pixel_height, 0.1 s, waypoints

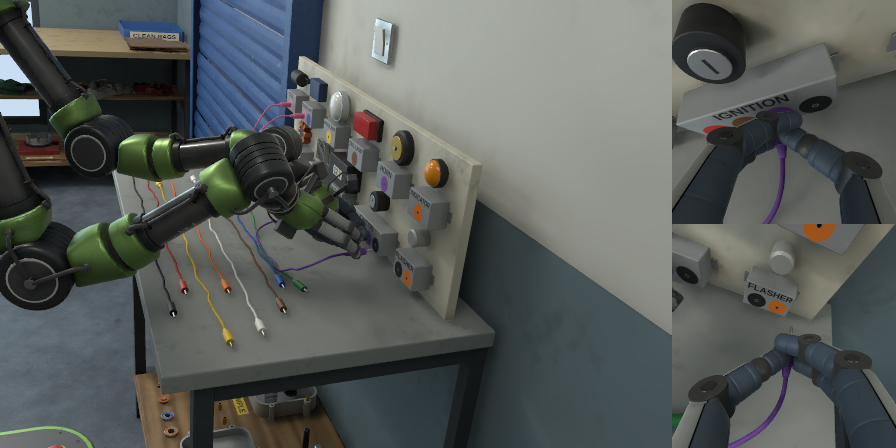R 67 465 1003, 79 57 22, 50 -40 -77, 0, tips 0 -3 142, 12 1 144, -12 13 148. L 94 529 1194, 68 63 38, 15 39 -91, 0, tips 0 4 141, 12 6 142, -12 -12 146. Base. Camera 580, 4 39 92, 100 -9 0

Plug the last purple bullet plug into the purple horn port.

R349244114500501500500t500512494i500494497m500483493 L361233051501501498500t500474482i500519487m500531483 B500500500
